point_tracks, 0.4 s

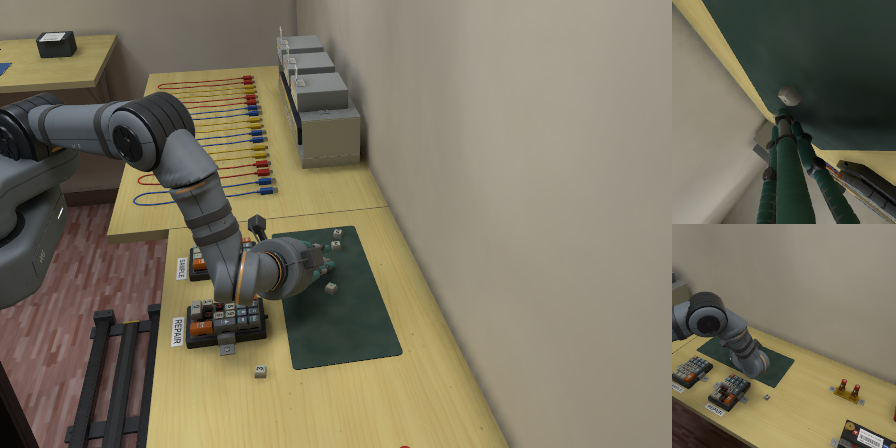R -26 67 1121, 40 -4 92, -20 97 12, 22. Base. Camera 687, -1 -84 -54
0: (292.4, 264.2, 1.011)
1: (323.6, 247.3, 1.119)
2: (319.3, 268.4, 1.124)
base: (0.000, 0.000, 0.000)

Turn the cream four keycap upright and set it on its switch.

0: (292.5, 265.4, 1.013)
1: (323.5, 249.2, 1.120)
2: (319.5, 268.8, 1.125)
